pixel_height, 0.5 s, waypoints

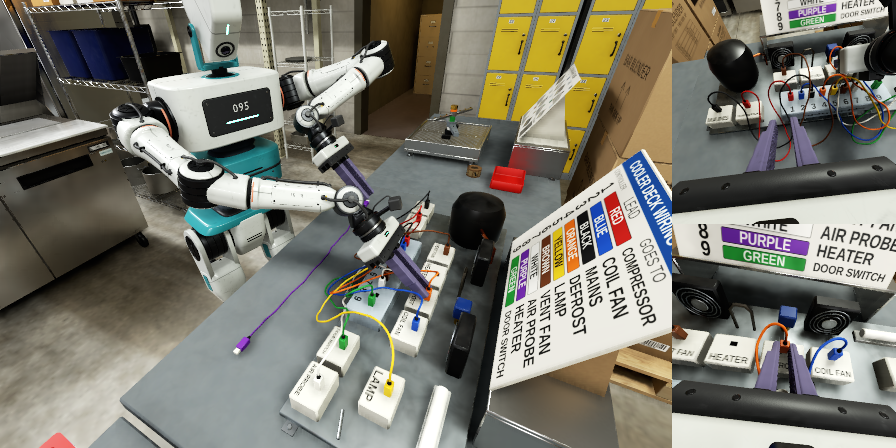R 177 522 515, 63 69 -35, -48 0 -88, 15. L 70 427 791, 62 71 -33, -47 0 -88, 23. Base. Camera 599, -2 55 83, 100 3 0

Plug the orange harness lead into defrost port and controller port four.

R422290072501500502485 L366193171500499500500 B500500500
